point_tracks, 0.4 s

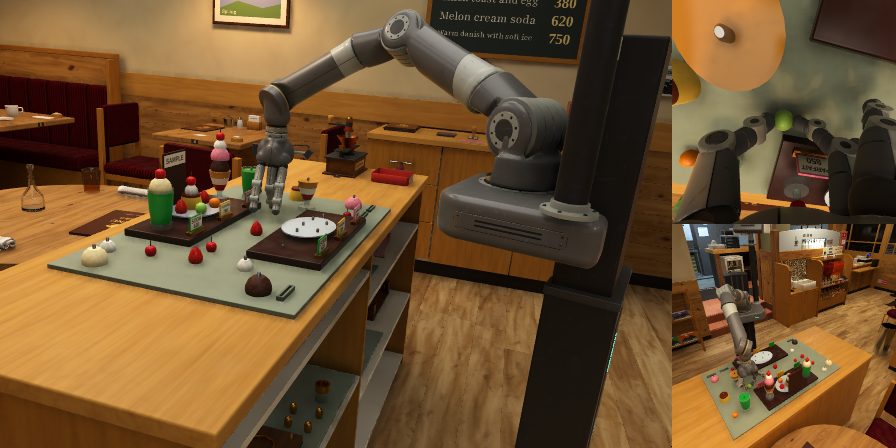R -174 -69 1592, -7 96 29, -13 28 -95, 20, tips 0 -23 175, 30 108 170, 0 20 177, -30 107 170. Base. Camera 444, 7 -96 -29
0: (274.7, 155.9, 1.557)
1: (274.6, 196.6, 1.611)
2: (271.2, 199.9, 1.573)
3: (0.000, -0.023, 0.175)
4: (0.030, 0.108, 0.170)
5: (0.000, 0.020, 0.177)
6: (-0.030, 0.107, 0.170)
base: (0.000, 0.000, 0.000)

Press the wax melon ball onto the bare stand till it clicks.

0: (281.6, 142.7, 1.499)
1: (280.8, 186.0, 1.546)
2: (278.2, 188.0, 1.521)
3: (0.000, -0.001, 0.166)
4: (0.030, 0.102, 0.174)
5: (0.000, -0.012, 0.161)
6: (-0.030, 0.098, 0.175)
